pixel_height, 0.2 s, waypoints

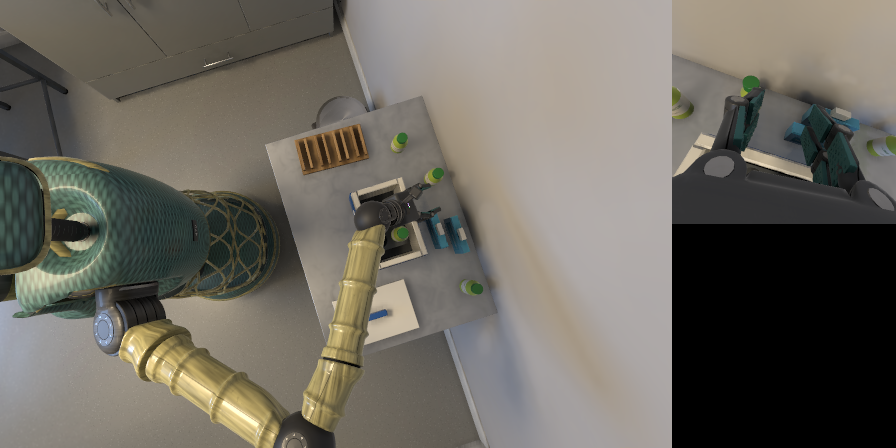R 241 987 145, 71 65 28, 37 0 -93, 58. Base. Camera 1154, -1 100 8, 100 1 0

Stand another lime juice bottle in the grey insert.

R433182151498495505500 B500500500
